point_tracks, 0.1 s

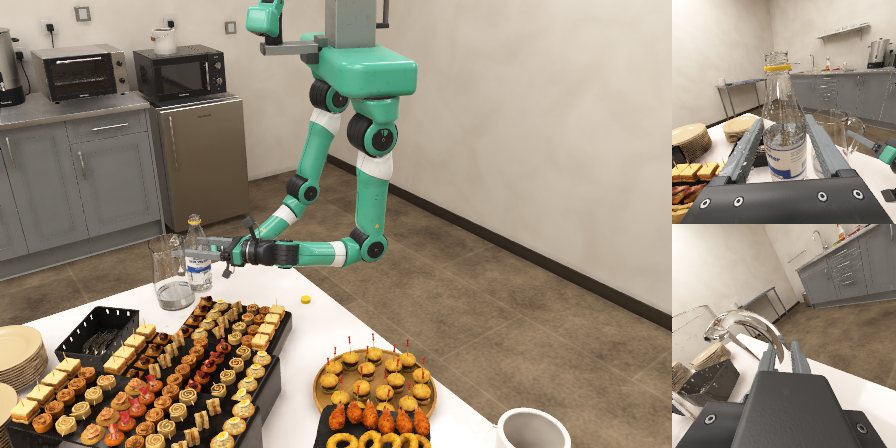R -499 93 1772, -99 11 4, 5 13 99, 20. L -364 60 1469, -98 -7 20, 21 -43 88, 60. Base. Camera 994, 1 -89 -45
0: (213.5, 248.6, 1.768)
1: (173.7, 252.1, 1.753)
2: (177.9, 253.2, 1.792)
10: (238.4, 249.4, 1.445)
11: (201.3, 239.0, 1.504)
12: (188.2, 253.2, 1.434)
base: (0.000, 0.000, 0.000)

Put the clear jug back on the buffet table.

0: (213.2, 248.6, 1.767)
1: (172.0, 251.7, 1.740)
2: (178.8, 253.8, 1.803)
10: (238.0, 249.2, 1.444)
11: (200.7, 238.9, 1.502)
12: (188.0, 252.6, 1.434)
